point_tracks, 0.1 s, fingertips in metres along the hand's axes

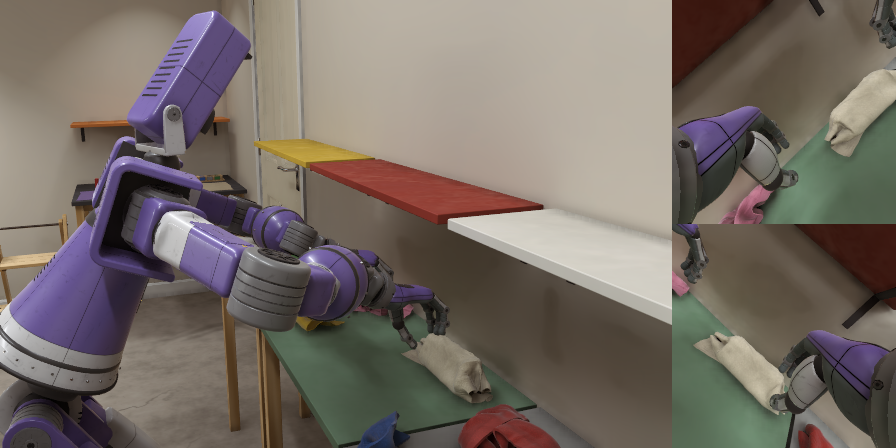R 164 210 1246, 36 88 32, 78 -47 42, 36, tips 15 21 125, 21 72 126, 4 72 125, -13 73 121. L 92 162 1504, 40 86 32, -91 42 2, 36, tips 15 -21 124, 21 -73 126, 4 -73 125, -12 -72 122. Base. Camera 605, -2 -98 -22
0: (401.0, 279.7, 1.208)
1: (410.7, 341.4, 1.235)
2: (432.0, 325.6, 1.258)
3 thumb: (0.015, 0.021, 0.125)
4 index: (0.021, 0.072, 0.126)
5 middle: (0.004, 0.072, 0.125)
6 ring: (-0.013, 0.073, 0.121)
10: (354.6, 249.3, 1.465)
11: (363.9, 298.6, 1.504)
12: (386.2, 288.3, 1.503)
13 thumb: (0.015, -0.021, 0.124)
14 index: (0.021, -0.073, 0.126)
15 middle: (0.004, -0.073, 0.125)
16 ring: (-0.012, -0.072, 0.122)
base: (0.000, 0.000, 0.000)

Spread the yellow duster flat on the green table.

0: (388.4, 272.7, 1.228)
1: (395.7, 334.5, 1.252)
2: (416.8, 319.7, 1.278)
3 thumb: (0.014, 0.021, 0.125)
10: (346.0, 242.5, 1.484)
11: (353.6, 291.8, 1.522)
12: (376.3, 282.4, 1.521)
14 index: (0.021, -0.073, 0.125)
